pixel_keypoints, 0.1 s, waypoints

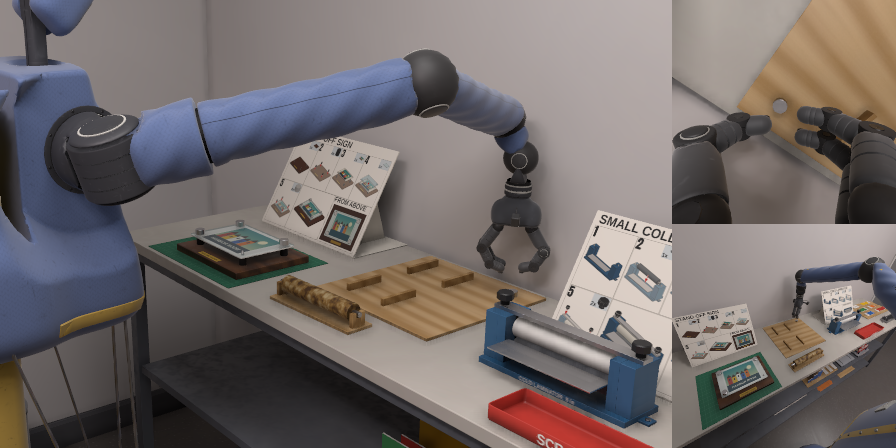R 401 106 2101, -3 96 29, -96 -10 25, 28, tips 0 -26 159, 15 24 161, -15 25 160. Camera 766, 1 -96 -29

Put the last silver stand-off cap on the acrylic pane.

R681498499689575499665571499t500500500i500500500m500500500
